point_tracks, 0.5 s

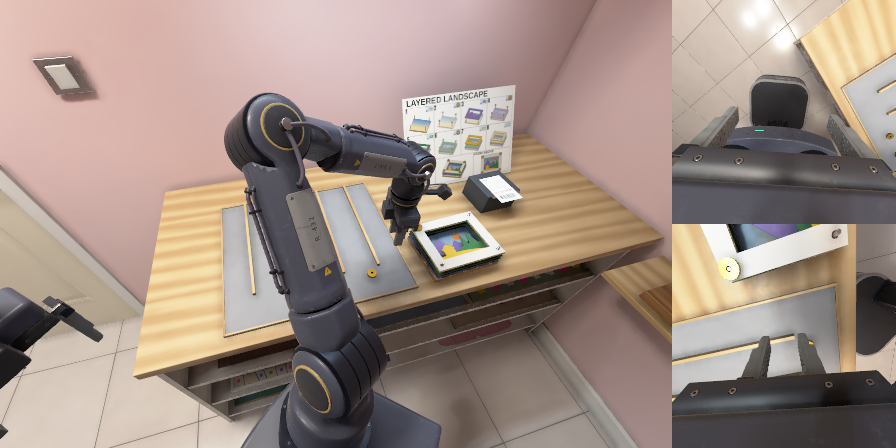R 154 28 753, 0 67 74, 12 74 -67, 33. L -362 190 367, 0 67 74, 43 -67 61, 110. Base. Head -64 48. Camera 691, 0 -67 -74
0: (403.1, 199.7, 0.664)
1: (392.4, 226.2, 0.770)
2: (397.7, 241.9, 0.735)
10: (-47.4, 338.9, 0.278)
11: (93.6, 329.4, 0.406)
12: (-15.0, 433.0, 0.327)
base: (0.000, 0.000, 0.000)
head: (-1.126, 0.833)

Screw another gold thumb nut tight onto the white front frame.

0: (392.9, 207.6, 0.651)
1: (380.2, 234.3, 0.755)
2: (392.1, 248.8, 0.724)
10: (-47.2, 338.8, 0.278)
11: (93.7, 329.2, 0.406)
12: (-14.8, 432.8, 0.327)
head: (-1.123, 0.834)
